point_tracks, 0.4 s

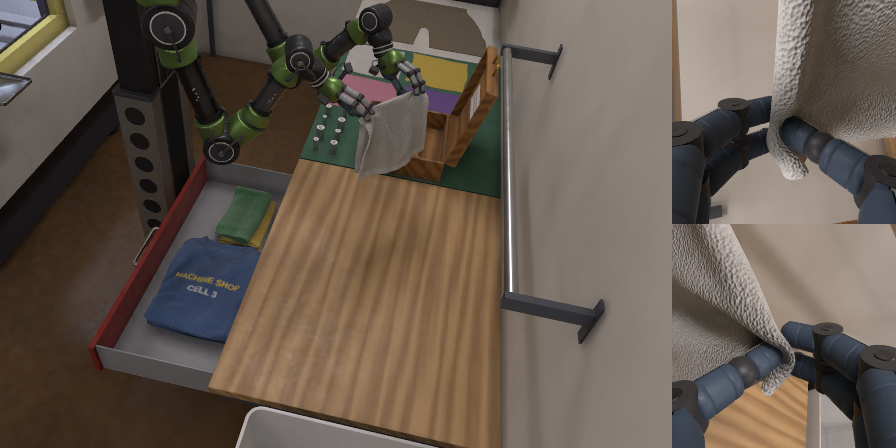R 82 -286 1513, 81 58 1, 10 -13 -99, 0, tips 0 -10 141, 12 7 144, -12 8 145. L 224 -366 1609, 60 77 -23, -29 47 83, 0, tips 0 6 141, 12 -11 145, -12 -10 145. Base. Camera 2128, 9 -70 -71
0: (329.2, 87.2, 1.512)
1: (365.6, 115.2, 1.523)
2: (366.8, 112.8, 1.503)
3: (0.000, -0.010, 0.141)
4: (0.012, 0.007, 0.144)
5: (-0.012, 0.008, 0.145)
10: (388.7, 61.8, 1.637)
11: (413.8, 94.4, 1.618)
12: (416.7, 89.7, 1.601)
13: (0.000, 0.006, 0.141)
14: (0.012, -0.011, 0.145)
15: (-0.012, -0.010, 0.145)
base: (0.000, 0.000, 0.000)

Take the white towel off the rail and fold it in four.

0: (323.6, 91.5, 1.539)
1: (353.0, 125.8, 1.559)
2: (353.4, 125.2, 1.539)
3: (0.000, 0.005, 0.134)
4: (0.012, -0.006, 0.138)
5: (-0.012, -0.009, 0.137)
10: (393.7, 75.9, 1.652)
11: (410.4, 112.9, 1.632)
12: (413.1, 109.1, 1.614)
13: (0.000, -0.008, 0.134)
14: (0.012, 0.004, 0.138)
15: (-0.012, 0.005, 0.138)
